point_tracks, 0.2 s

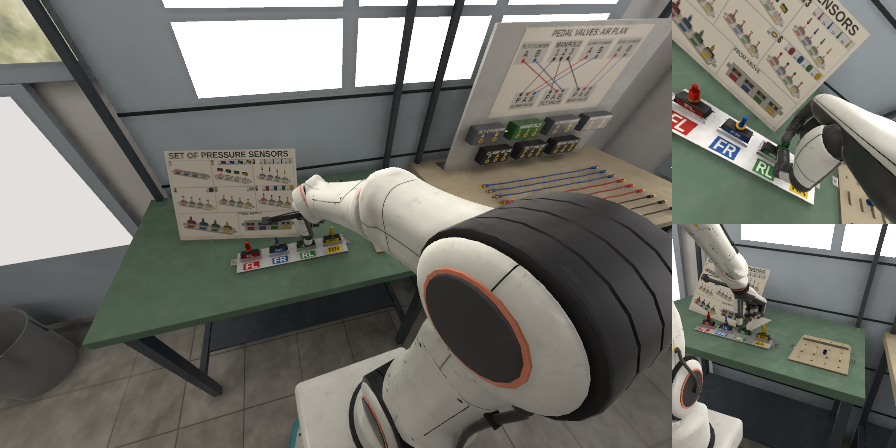R -99 44 781, -1 72 70, -24 -68 69, 0, tips 24 51 154, 26 81 156, 9 64 89, -14 60 80, -31 60 73. Base. Camera 1492, 0 -72 -70
0: (301.6, 208.6, 0.698)
1: (305.2, 238.7, 0.774)
2: (304.2, 234.3, 0.788)
3: (0.024, 0.051, 0.154)
4: (0.026, 0.081, 0.156)
5: (0.009, 0.064, 0.089)
6: (-0.014, 0.060, 0.080)
7: (-0.031, 0.060, 0.073)
base: (0.000, 0.000, 0.000)

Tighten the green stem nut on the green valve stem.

0: (301.6, 208.9, 0.698)
1: (305.0, 239.0, 0.774)
2: (304.9, 234.4, 0.789)
3: (0.026, 0.061, 0.150)
4: (0.028, 0.071, 0.152)
6: (-0.015, 0.060, 0.079)
7: (-0.031, 0.059, 0.073)
